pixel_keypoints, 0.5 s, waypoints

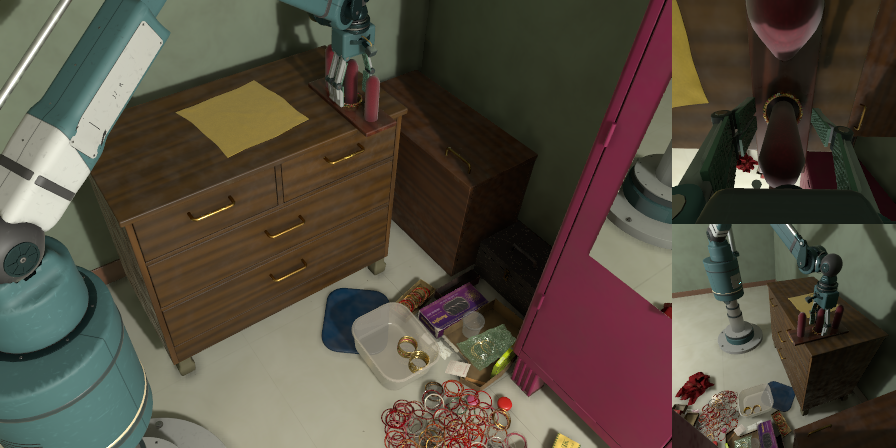R 47 -398 1769, -1 70 71, 83 -39 39, 95. Camera 1807, 1 -70 -71

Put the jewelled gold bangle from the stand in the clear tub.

R516252504499314504530297504
